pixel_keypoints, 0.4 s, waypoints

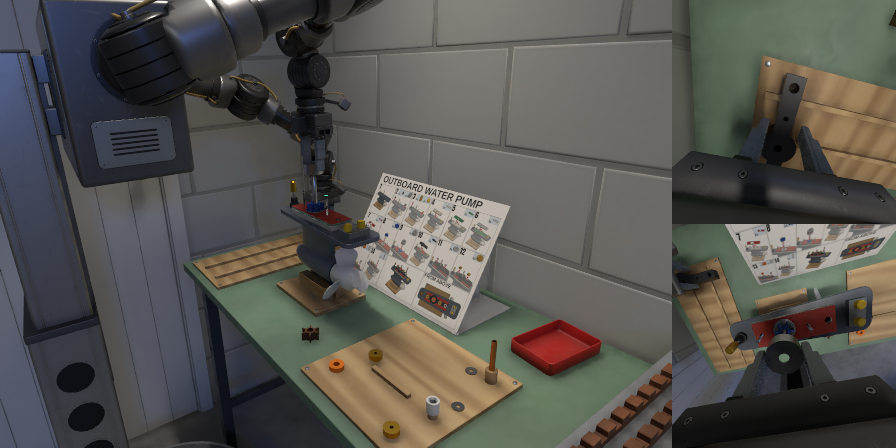R -54 -143 1080, 3 94 34, 57 26 -78, 47. L -41 5 1476, 3 94 33, -82 22 -53, 42. Base. Camera 560, -3 -94 -34

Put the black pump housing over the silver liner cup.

R474332500470406497483412503 L485461507 B500500500
